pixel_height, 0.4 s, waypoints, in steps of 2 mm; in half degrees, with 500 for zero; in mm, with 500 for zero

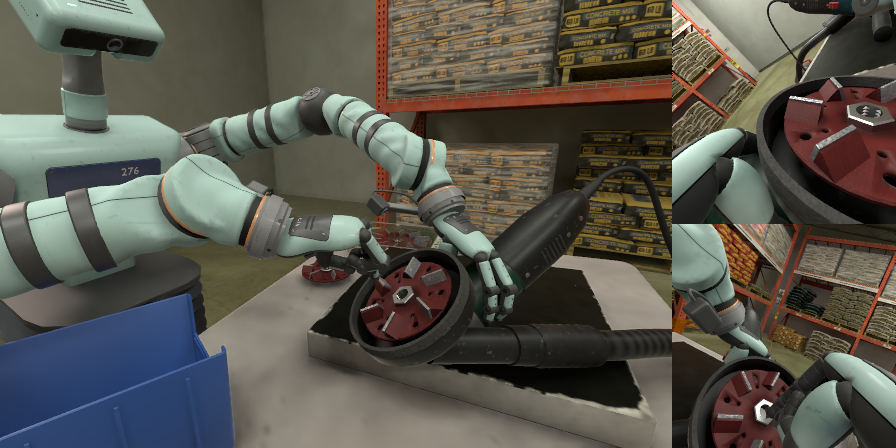R 36 164 363, 51 80 32, 84 -39 -36, 0, tips 18 37 67, 14 40 105, 5 37 63. L 158 219 390, 1 99 -13, -54 11 83, 56, tips -1 -7 103, 20 -74 106, 6 -77 106. Camera 1066, -1 27 96, 100 3 0

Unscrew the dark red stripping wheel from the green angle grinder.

R370273451500500500500t500501501i499501500m500500500 L466299425501498500485t517455486i497530494m499520496
